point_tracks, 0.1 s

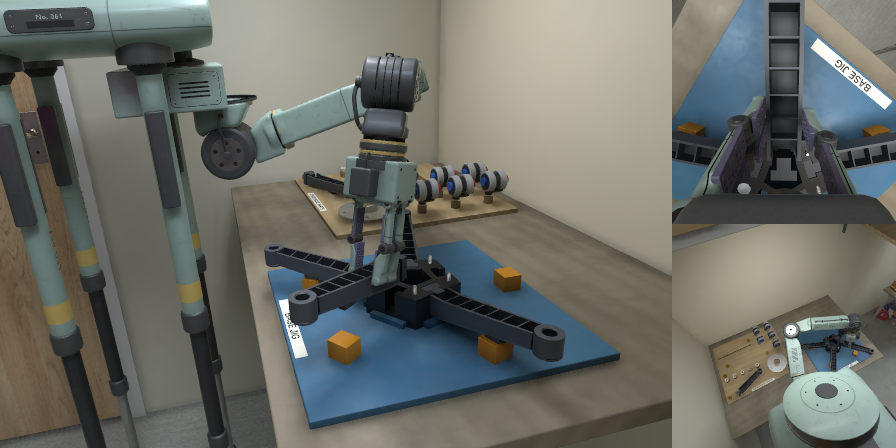R 48 58 685, -9 98 17, -77 -18 61, 36. Base. Camera 419, -6 -94 -35
0: (378.8, 178.9, 0.665)
1: (386.2, 269.8, 0.668)
2: (353.6, 260.6, 0.702)
base: (0.000, 0.000, 0.000)

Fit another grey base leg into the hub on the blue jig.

0: (379.6, 179.5, 0.664)
1: (376.0, 267.6, 0.677)
2: (364.2, 264.2, 0.690)
